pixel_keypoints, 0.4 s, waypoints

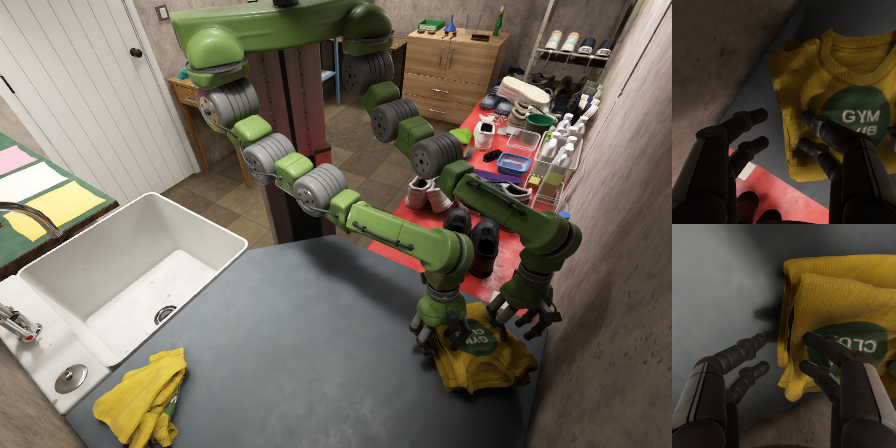R 228 261 712, 13 84 53, 97 -21 10, 39, tips 19 -26 147, 18 28 147, -18 26 147, -18 -26 147. L 397 236 724, 1 85 52, -100 3 -2, 36, tips 18 26 147, 18 -26 147, -18 -26 147, -18 26 147. Base. Camera 1621, -5 -72 -69

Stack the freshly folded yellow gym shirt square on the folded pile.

R603614498585677497613667500t500498500i500499500m500502500r500498500 L692589500662648504691649496t500502500i500498500m500498500r500502500 B500500500
